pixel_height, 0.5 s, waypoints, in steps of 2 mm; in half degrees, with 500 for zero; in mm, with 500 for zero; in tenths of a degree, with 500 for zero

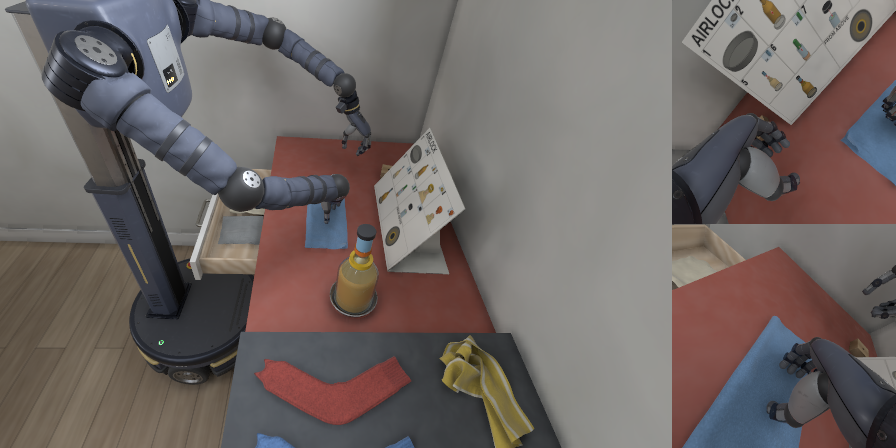R 33 784 877, 0 100 1, -4 -1 100, 50, tips 15 14 124, 21 79 125, 4 79 125, -13 80 122, -27 82 109. L 113 659 1097, -25 97 5, -95 -25 21, 39, tips 15 -20 124, 21 -74 126, 4 -74 125, -13 -74 122, -27 -76 109. Base. Camera 1572, 6 69 72, 100 -8 0

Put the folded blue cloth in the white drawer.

R325215388500500500500t500500500i500500500m500500500r500500500l500500500 L351148456500500500501t500500500i500500500m500500500r500500500l500500500 B500500500
